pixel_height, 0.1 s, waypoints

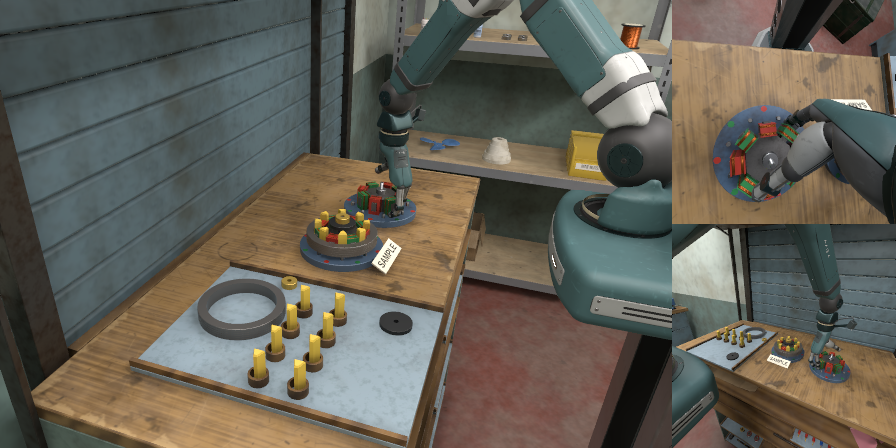R 136 505 1157, -25 80 55, 33 60 -73, 96, tips 15 -12 123, 21 104 125, 4 106 125. Base. Camera 571, 1 46 89, 100 -3 0

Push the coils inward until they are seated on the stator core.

R385189066500500500500t500500500i500501500m500500500 B500500500
